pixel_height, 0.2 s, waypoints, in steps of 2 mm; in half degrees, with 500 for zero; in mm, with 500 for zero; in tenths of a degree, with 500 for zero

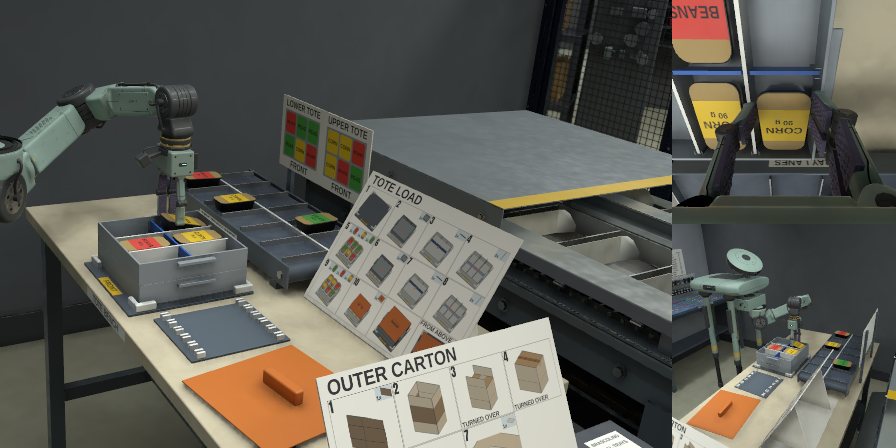R -300 610 1668, 0 100 0, -55 0 84, 58. Base. Camera 1549, 3 34 94, 100 -9 0

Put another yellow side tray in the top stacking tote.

R173212469500500500510 B500500500
